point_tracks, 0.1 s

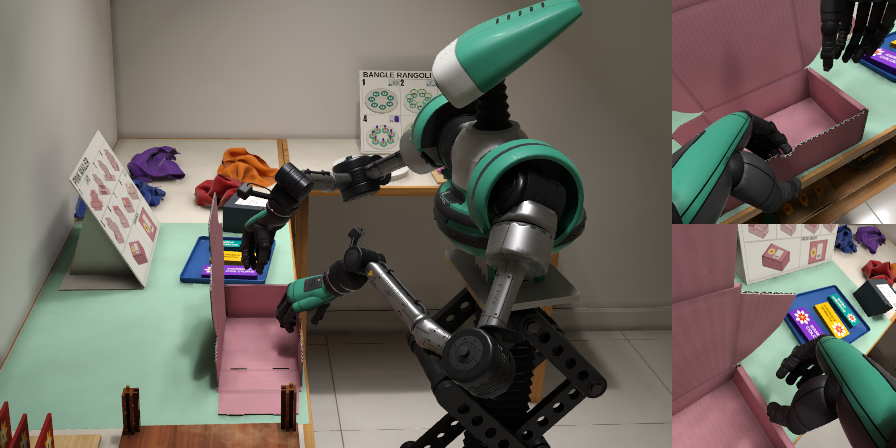R -174 88 1972, -11 99 13, -54 -17 83, 30, tips 15 25 125, 21 69 125, 4 69 125, -13 70 122, -28 72 109. L -66 189 1864, -8 72 69, 99 11 1, 29, tips 15 -24 124, 21 -69 125, 5 -67 125, -12 -73 121, -28 -69 110. Base. Camera 1688, 3 -94 -35
0: (259.0, 208.8, 1.956)
1: (259.1, 266.8, 1.951)
2: (248.3, 262.0, 1.993)
3: (0.015, 0.025, 0.125)
4: (0.021, 0.069, 0.125)
5: (0.004, 0.069, 0.125)
6: (-0.013, 0.070, 0.122)
7: (-0.028, 0.072, 0.109)
10: (306.2, 276.3, 1.781)
11: (314.5, 318.3, 1.864)
12: (290.4, 315.6, 1.863)
13: (0.015, -0.024, 0.124)
14: (0.021, -0.069, 0.125)
15: (0.005, -0.067, 0.125)
16: (-0.012, -0.073, 0.121)
17: (-0.028, -0.069, 0.110)
base: (0.000, 0.000, 0.000)

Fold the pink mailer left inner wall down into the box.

0: (260.0, 207.6, 1.960)
1: (260.1, 265.5, 1.955)
2: (249.3, 260.8, 1.996)
3: (0.015, 0.025, 0.124)
10: (310.4, 258.6, 1.753)
11: (317.5, 301.6, 1.837)
12: (294.4, 298.4, 1.837)
13: (0.015, -0.026, 0.124)
14: (0.021, -0.068, 0.125)
15: (0.005, -0.068, 0.125)
16: (-0.013, -0.069, 0.121)
17: (-0.028, -0.070, 0.110)
